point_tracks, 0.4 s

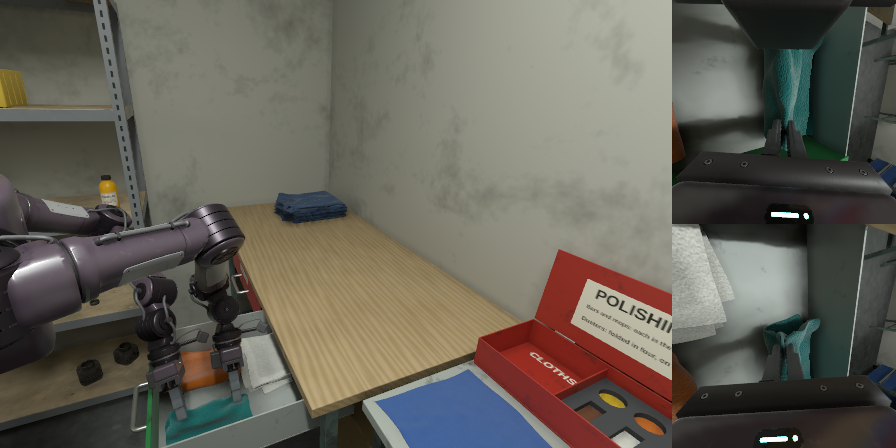R -241 415 843, 19 97 -12, 37 -18 -91, 7. L -351 430 793, 32 95 -7, 30 -17 -94, 8. Base. Camera 1441, 3 -94 -34
0: (227.7, 344.3, 0.857)
1: (234.9, 393.2, 0.855)
2: (236.2, 396.1, 0.831)
10: (166.0, 360.6, 0.802)
11: (180.2, 414.0, 0.780)
12: (181.6, 409.8, 0.807)
base: (0.000, 0.000, 0.000)

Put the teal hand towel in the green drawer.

0: (226.8, 345.5, 0.880)
1: (234.0, 393.0, 0.878)
2: (235.1, 395.7, 0.856)
10: (166.3, 361.3, 0.824)
11: (180.4, 412.8, 0.806)
12: (181.6, 409.1, 0.829)
